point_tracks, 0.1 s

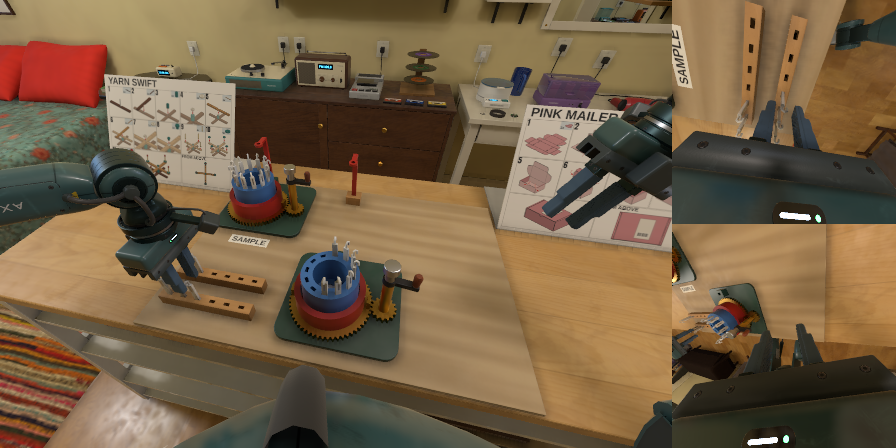R 330 -15 405, -39 66 64, 91 38 15, 34. L -266 96 496, 0 74 67, -22 66 -72, 24. Base. Head -6 43. Camera 509, 0 -73 -68
0: (658.1, 141.3, 0.329)
1: (549.8, 204.8, 0.401)
2: (579.4, 219.5, 0.410)
10: (154.1, 228.2, 0.415)
11: (176.0, 288.0, 0.480)
12: (191.2, 268.0, 0.512)
base: (0.000, 0.000, 0.000)
head: (-0.099, 0.749)

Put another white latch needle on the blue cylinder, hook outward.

0: (658.5, 141.2, 0.329)
1: (550.1, 204.8, 0.401)
2: (579.7, 219.4, 0.409)
10: (159.4, 236.7, 0.428)
11: (180.0, 293.9, 0.493)
12: (194.5, 274.0, 0.525)
head: (-0.097, 0.750)
